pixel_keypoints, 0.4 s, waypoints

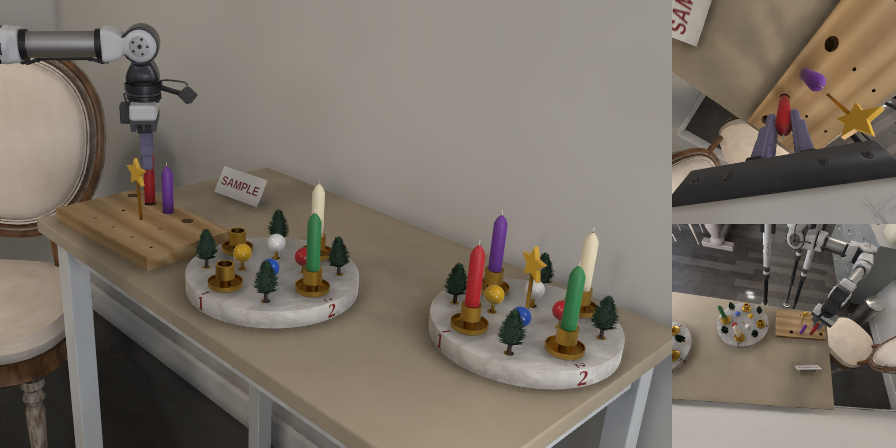R -362 -121 1509, -4 93 37, 15 37 -91, 20. Base. Camera 575, 5 -93 -37

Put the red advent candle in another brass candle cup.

R309248472313342467312346478 B500500500
